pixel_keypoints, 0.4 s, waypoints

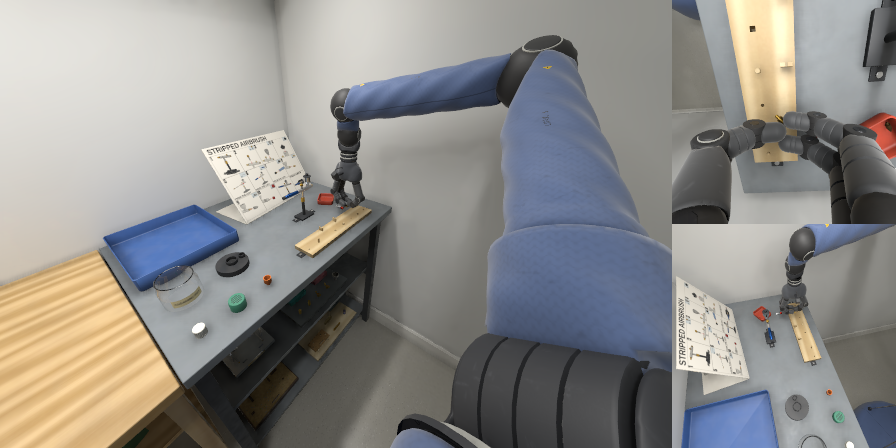R 46 -74 879, 1 85 53, -71 -37 60, 0, tips 0 -9 158, 15 8 160, -15 4 158. Base. Camera 467, 0 -84 -54

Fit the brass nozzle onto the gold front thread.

R495403527496449523495446528t500502499i500496498m500500501 B500500500
